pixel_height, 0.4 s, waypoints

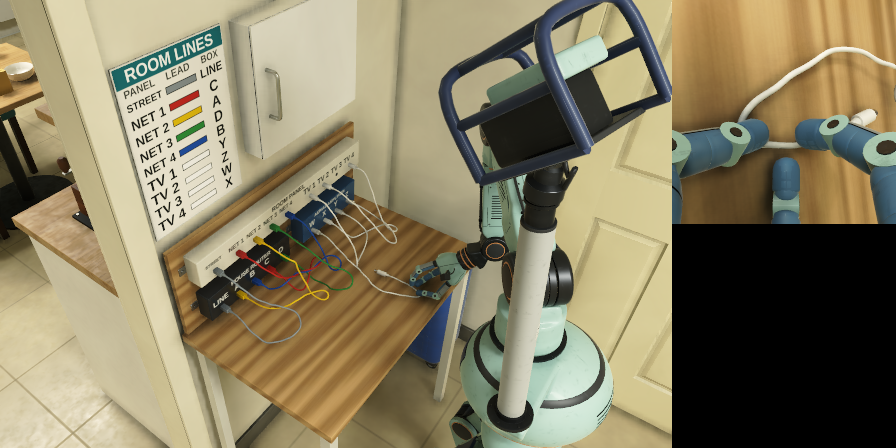R 225 1182 1126, -76 65 0, -29 -34 89, 20, tips 0 -19 144, 15 8 145, -15 10 144. Base. Camera 1200, 0 64 76, 100 1 0

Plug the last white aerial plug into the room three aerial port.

R417283023500502500506t500498503i504503501m496501502 B501500500
